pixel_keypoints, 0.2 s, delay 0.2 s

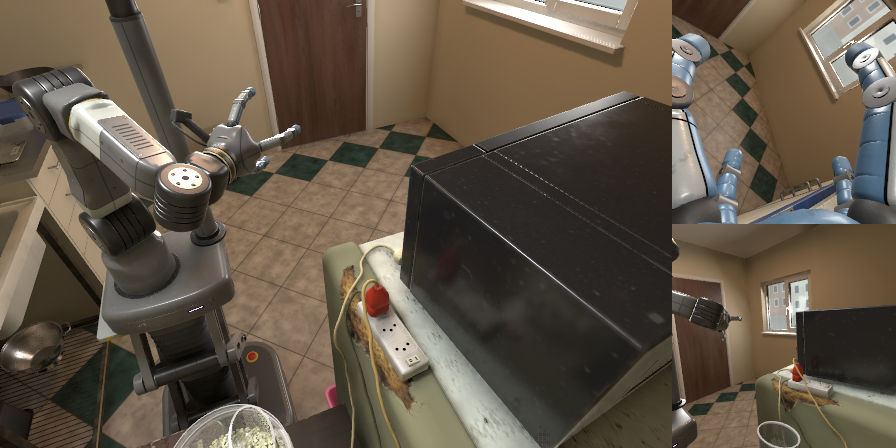R -138 -164 653, 25 -58 78, 96 8 -25, 126, tips 0 -69 123, 61 0 126, 0 71 123, -61 0 126. Camera 537, -5 -74 -67

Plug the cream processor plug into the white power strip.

R388404500388357497456359503t500508501i468500500m500493500r522500501
